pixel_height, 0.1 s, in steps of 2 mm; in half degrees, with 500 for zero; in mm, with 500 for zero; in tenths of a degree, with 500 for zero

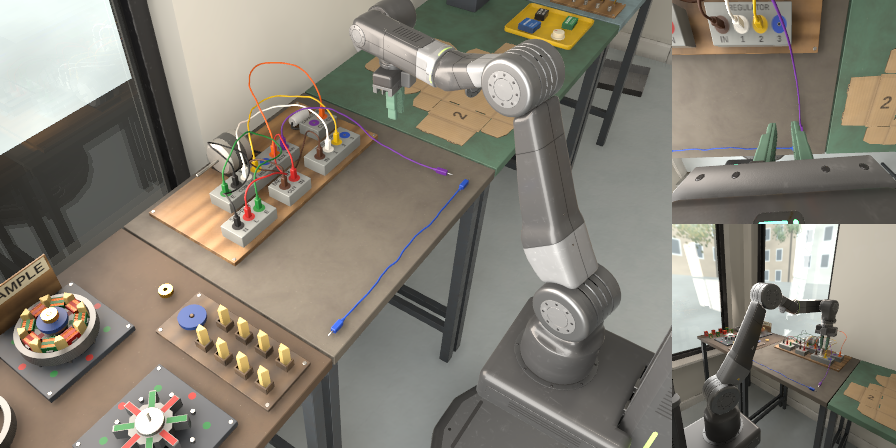R 111 846 1206, 7 100 -2, 54 -2 84, 19. Base. Camera 1839, -2 71 71, 100 3 0

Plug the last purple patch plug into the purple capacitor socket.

R413113490489498483500 B500500500
